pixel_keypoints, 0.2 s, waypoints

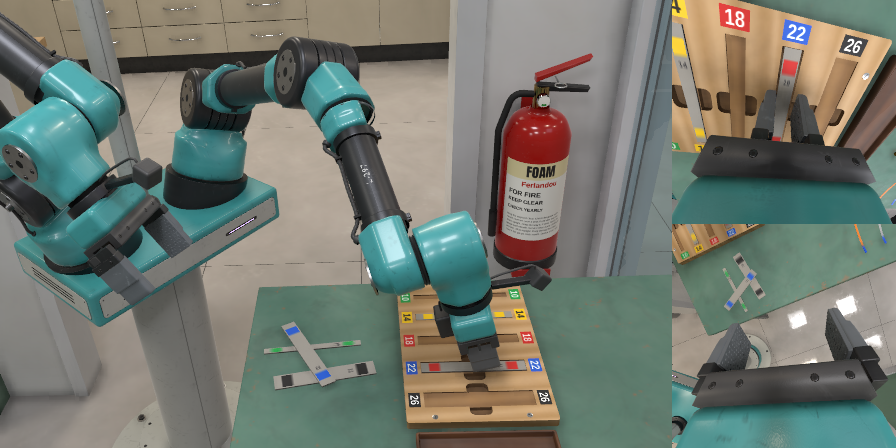R -216 50 861, 62 74 25, -24 49 -84, 94. L 207 182 1004, 32 80 51, -2 55 -84, 22. Camera 752, -6 -83 -55

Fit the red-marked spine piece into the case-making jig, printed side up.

L626604505
